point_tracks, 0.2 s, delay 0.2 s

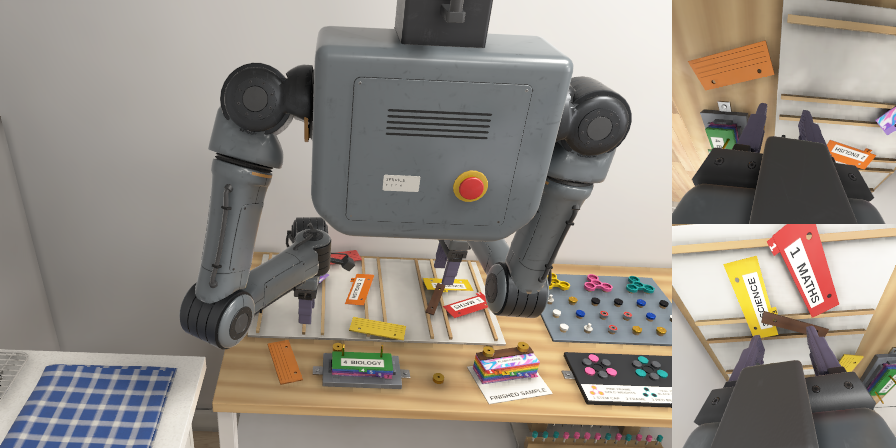R 275 121 1488, -14 86 49, 12 51 -85, 62. L -67 200 1347, -5 86 51, 9 -50 86, 47. Base. Camera 1692, 5 -86 -51
0: (454.3, 230.5, 1.429)
1: (438.7, 261.6, 1.523)
2: (447.7, 280.3, 1.453)
10: (307.3, 266.8, 1.286)
11: (307.7, 300.6, 1.376)
12: (303.8, 319.0, 1.318)
base: (0.000, 0.000, 0.000)

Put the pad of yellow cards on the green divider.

0: (465.6, 228.2, 1.475)
1: (449.1, 258.2, 1.570)
2: (458.6, 276.4, 1.500)
10: (343.4, 268.0, 1.298)
11: (343.2, 299.5, 1.394)
12: (338.1, 321.8, 1.324)
